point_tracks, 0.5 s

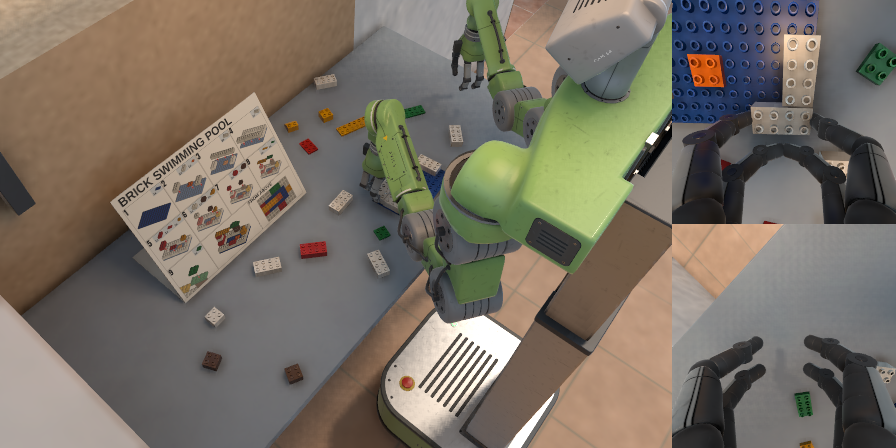R 370 -418 1718, 0 57 82, 18 81 -56, 45, tips 18 -31 147, 18 30 147, -18 31 147, -18 -31 147. L 109 -96 1547, 0 57 82, -57 68 -47, 56, tips 18 33 146, 18 -39 146, -18 -5 139, -18 5 139. Base. Camera 1249, 0 -57 -82
0: (471.8, 43.1, 1.619)
1: (460.4, 69.6, 1.736)
2: (467.3, 84.9, 1.700)
3: (0.018, -0.031, 0.147)
4: (0.018, 0.030, 0.147)
5: (-0.018, 0.031, 0.147)
6: (-0.018, -0.031, 0.147)
10: (380.2, 155.4, 1.448)
11: (369.3, 195.6, 1.530)
12: (385.0, 176.5, 1.565)
13: (0.018, 0.033, 0.146)
14: (0.018, -0.039, 0.146)
15: (-0.018, -0.005, 0.139)
16: (-0.018, 0.005, 0.139)
base: (0.000, 0.000, 0.000)

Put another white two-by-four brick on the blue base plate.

0: (471.5, 43.1, 1.620)
1: (460.2, 69.6, 1.737)
2: (467.1, 84.8, 1.701)
3: (0.018, -0.030, 0.146)
4: (0.018, 0.031, 0.147)
10: (380.3, 160.1, 1.461)
11: (371.0, 198.0, 1.545)
12: (383.5, 182.7, 1.574)
13: (0.018, -0.008, 0.129)
14: (0.018, 0.019, 0.119)
15: (-0.018, 0.019, 0.123)
16: (-0.018, -0.021, 0.123)
